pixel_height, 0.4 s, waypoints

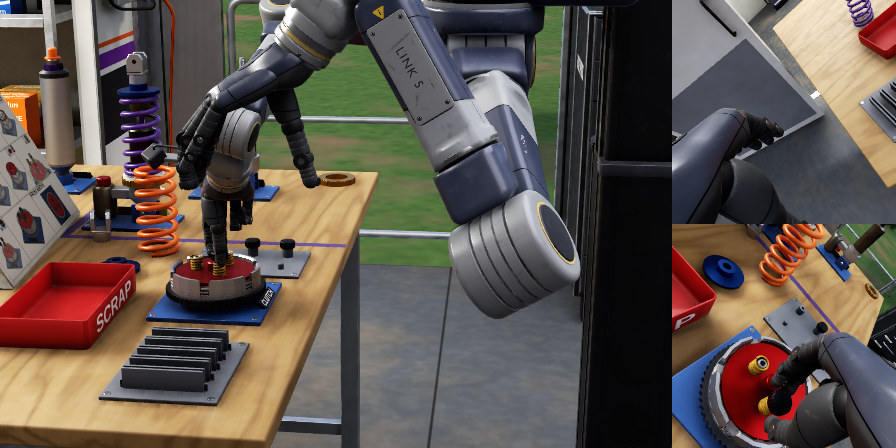R -178 512 1564, 0 100 1, -17 -1 99, 27, tips 13 25 125, 24 67 125, 6 67 125, -10 40 63, -21 39 56. L -86 275 1087, 0 100 0, 99 0 -15, 96, tips 15 12 123, 21 -106 124, 4 -106 125, -13 -107 122, -28 -104 102. Base. Camera 603, 0 29 96, 100 1 0

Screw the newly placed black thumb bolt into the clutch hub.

R218250091500398500501t501499500i500501500m500500500r500500502l500500503 L251174328500500500500
